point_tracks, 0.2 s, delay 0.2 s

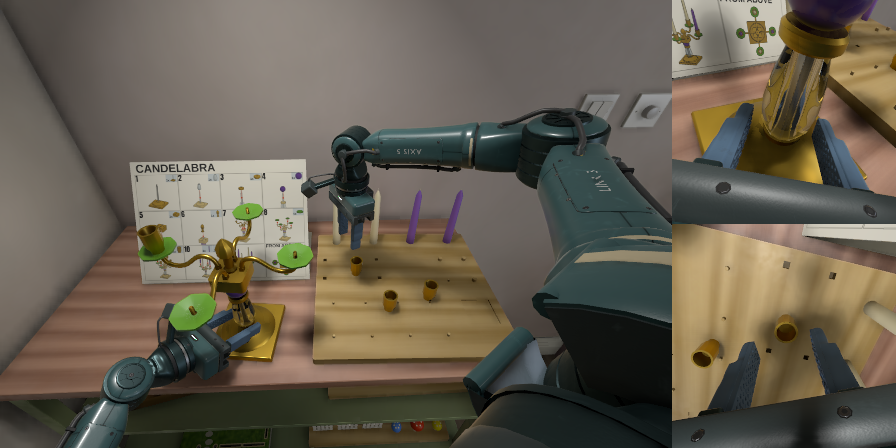R 29 27 659, 0 80 61, -44 -54 71, 47. L -187 197 603, 58 -19 79, 79 37 -48, 54. Base. Head -35 37. Camera 566, 0 -80 -61
0: (350.0, 188.2, 0.586)
1: (355.6, 243.9, 0.635)
2: (341.2, 226.7, 0.683)
10: (185.3, 351.5, 0.508)
11: (255.0, 329.8, 0.585)
12: (231.5, 310.4, 0.621)
base: (0.000, 0.000, 0.000)
head: (-0.619, 0.651)

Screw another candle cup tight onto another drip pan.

0: (358.1, 209.3, 0.627)
1: (365.7, 259.1, 0.678)
2: (346.8, 244.0, 0.720)
10: (185.8, 353.0, 0.510)
11: (255.1, 331.8, 0.588)
12: (231.8, 312.5, 0.624)
